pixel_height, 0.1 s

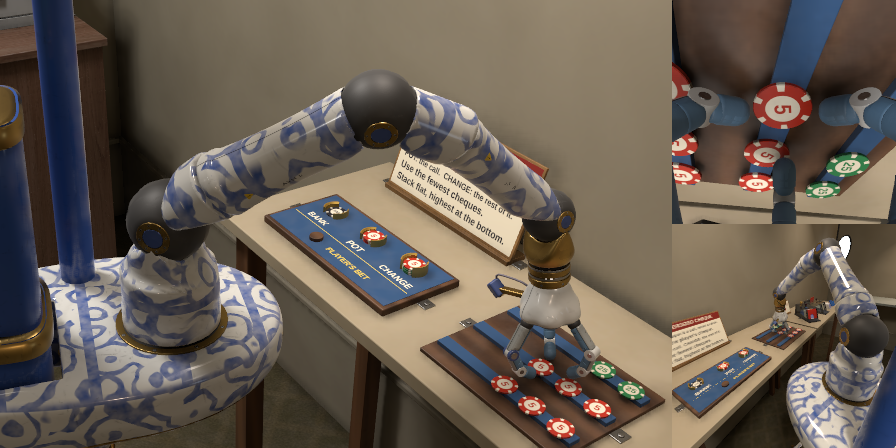R 371 898 1143, 15 98 -12, 93 -10 35, 52, tips 0 -34 136, 30 17 135, -30 17 135. Base. Camera 912, 3 50 86, 100 -5 0

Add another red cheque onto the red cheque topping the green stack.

R549370010500500500499t500500500i500500500m500500500 B500500500
